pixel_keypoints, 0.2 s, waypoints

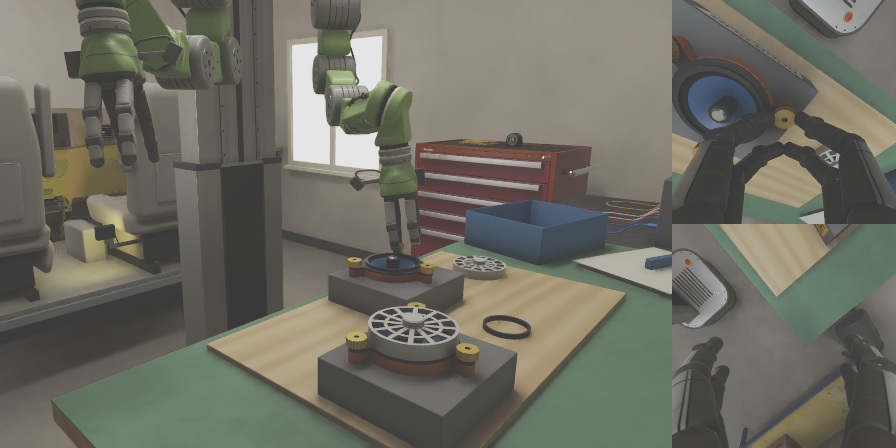R -273 -91 655, 12 98 15, 17 13 -98, 126, tips 18 -74 147, 18 74 147, -18 74 147, -18 -74 147. L 134 32 945, 16 97 20, 21 -23 95, 18, tips 18 17 147, 18 -17 147, -18 -6 142, -18 6 142. Base. Camera 351, 1 -97 -23

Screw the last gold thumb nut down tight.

R276256500r500500500 L562431502572524482564528502t500486495i500517493m500505498r500495498 B500500500
